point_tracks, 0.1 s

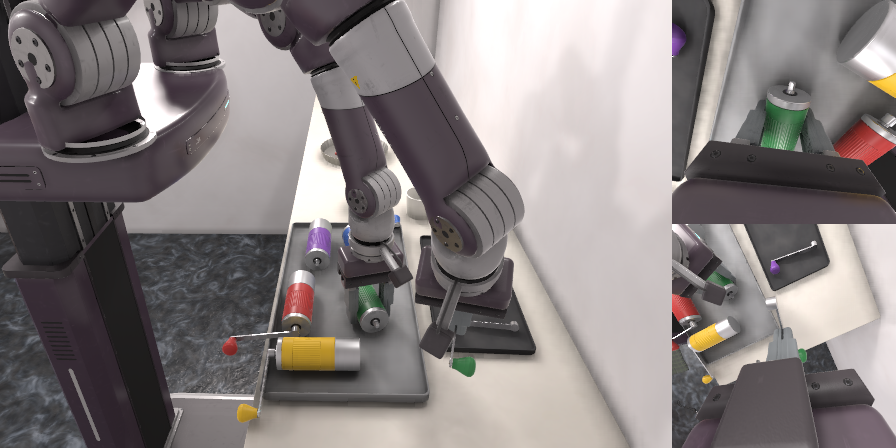R 149 118 607, 13 58 81, 96 14 -26, 1. L 54 146 833, 0 85 52, -97 14 -22, 47. Base. Camera 576, -1 -86 -51
0: (463.7, 269.8, 0.511)
1: (447.3, 317.1, 0.610)
2: (464.9, 320.4, 0.605)
10: (369.7, 250.5, 0.771)
11: (348.1, 312.9, 0.826)
12: (386.1, 305.9, 0.841)
base: (0.000, 0.000, 0.000)

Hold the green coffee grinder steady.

0: (463.8, 269.9, 0.510)
1: (447.9, 317.2, 0.610)
2: (464.5, 320.3, 0.604)
10: (369.8, 247.4, 0.768)
11: (350.9, 309.6, 0.824)
12: (383.4, 303.8, 0.836)
